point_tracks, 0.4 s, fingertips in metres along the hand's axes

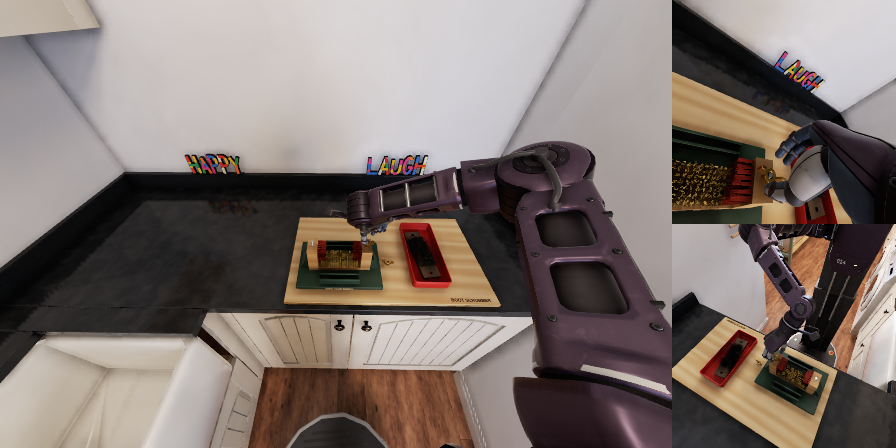R 90 34 635, 1 72 70, 49 -61 62, 30, tips 13 17 105, 20 60 106, 5 59 106, -9 35 48, -18 34 44. Camera 622, 0 -71 -70
0: (371.5, 201.7, 0.551)
1: (363.3, 240.7, 0.620)
2: (370.3, 229.4, 0.651)
3 thumb: (0.013, 0.017, 0.105)
4 index: (0.020, 0.060, 0.106)
5 middle: (0.005, 0.059, 0.106)
6 ring: (-0.009, 0.035, 0.048)
7 little: (-0.018, 0.034, 0.044)

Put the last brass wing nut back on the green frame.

0: (394.9, 205.4, 0.568)
1: (385.3, 243.7, 0.634)
2: (389.3, 231.3, 0.669)
3 thumb: (0.012, 0.017, 0.105)
4 index: (0.020, 0.062, 0.106)
5 middle: (0.005, 0.061, 0.106)
6 ring: (-0.008, 0.034, 0.053)
7 little: (-0.017, 0.032, 0.049)
